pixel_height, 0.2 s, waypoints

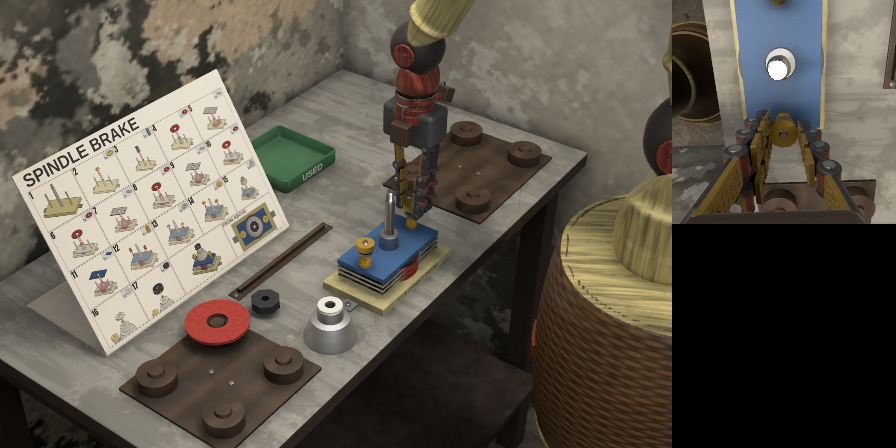R 118 964 1406, 0 100 0, -80 0 60, 27. Base. Camera 1072, 0 58 81, 100 1 0

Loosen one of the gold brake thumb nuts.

R411198109499440500491 B500500500
